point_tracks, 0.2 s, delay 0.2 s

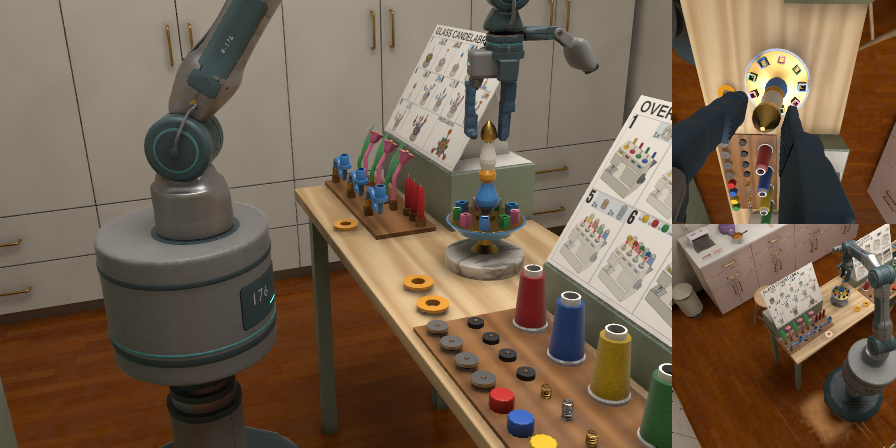R 295 -165 1256, 3 93 36, 100 -3 -1, 41. Base. Camera 1330, -5 -93 -36
0: (502.1, 64.6, 1.213)
1: (481.3, 132.4, 1.256)
2: (514.9, 131.5, 1.256)
base: (0.000, 0.000, 0.000)

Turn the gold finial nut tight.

0: (494.6, 63.4, 1.228)
1: (484.9, 133.6, 1.247)
2: (498.0, 126.8, 1.293)
